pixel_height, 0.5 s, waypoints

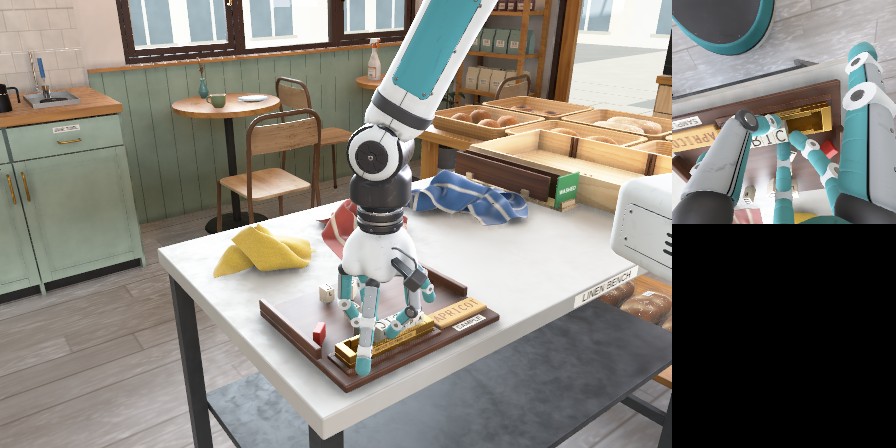R 52 434 674, 0 100 0, -84 0 54, 20, tips 0 -19 147, 101 -33 139, 8 12 145, -12 16 148, -99 -32 139. Base. Camera 489, -1 39 92, 100 2 0

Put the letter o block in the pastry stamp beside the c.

R378319062500500500508t500497499i509498493m503505501r499502499l490497493 B500500500
